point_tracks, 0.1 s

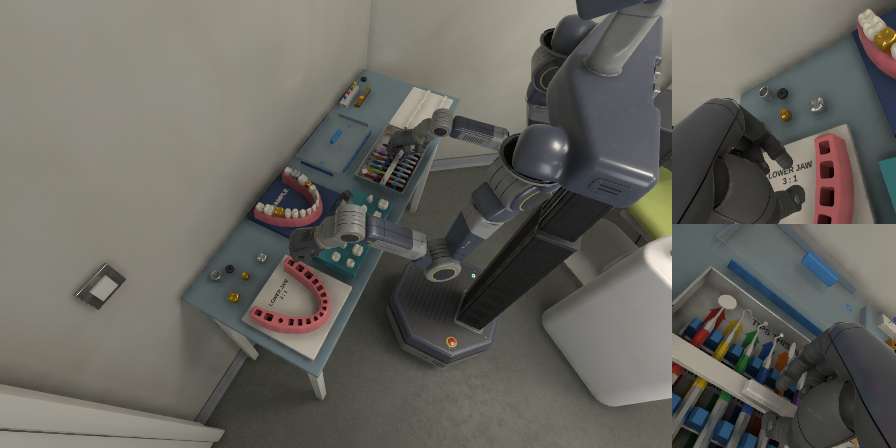R 224 -246 1308, -1 53 85, -88 -41 24, 10, tips 15 29 124, 15 65 125, 6 43 73, -10 41 65, -21 39 59. L -77 78 960, 0 54 84, 98 18 -12, 8, tips 15 -31 124, 15 -63 125, 6 -44 75, -10 -40 66, -21 -39 60. Base. Camera 1025, 0 -54 -84
0: (400.9, 132.7, 1.206)
1: (399.1, 158.3, 1.305)
2: (391.6, 155.2, 1.312)
3: (0.015, 0.029, 0.124)
4: (0.015, 0.065, 0.125)
5: (0.006, 0.043, 0.073)
6: (-0.010, 0.041, 0.065)
7: (-0.021, 0.039, 0.059)
10: (303.4, 228.5, 0.858)
11: (311.8, 252.7, 0.958)
12: (301.9, 250.8, 0.961)
13: (0.015, -0.031, 0.124)
14: (0.015, -0.063, 0.125)
15: (0.006, -0.044, 0.075)
16: (-0.010, -0.040, 0.066)
17: (-0.021, -0.039, 0.060)
base: (0.000, 0.000, 0.000)

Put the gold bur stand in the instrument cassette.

0: (402.0, 125.6, 1.180)
1: (400.2, 152.3, 1.278)
2: (392.4, 149.2, 1.286)
5: (0.006, 0.044, 0.075)
6: (-0.010, 0.040, 0.066)
7: (-0.022, 0.039, 0.059)
10: (303.5, 228.5, 0.858)
11: (311.9, 252.7, 0.958)
12: (301.8, 250.7, 0.961)
13: (0.015, -0.030, 0.125)
14: (0.015, -0.064, 0.126)
